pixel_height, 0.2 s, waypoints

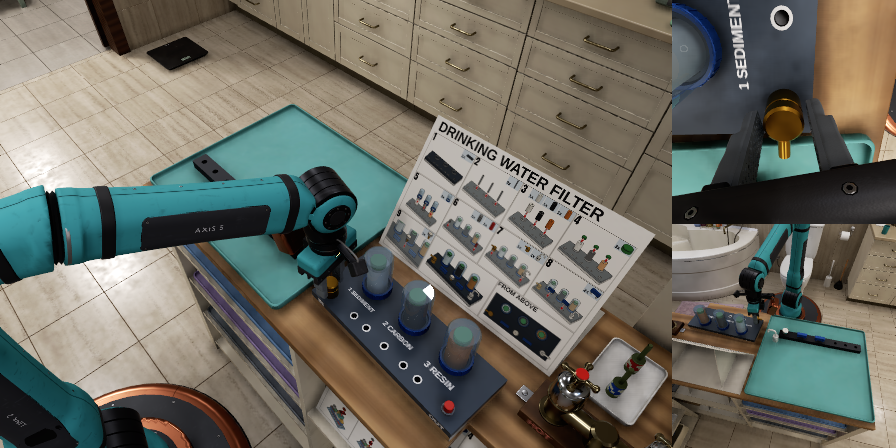R -34 778 554, 0 100 0, -63 0 -78, 37. Camera 844, -2 74 67, 100 3 0

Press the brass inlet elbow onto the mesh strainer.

R329282067500500501514
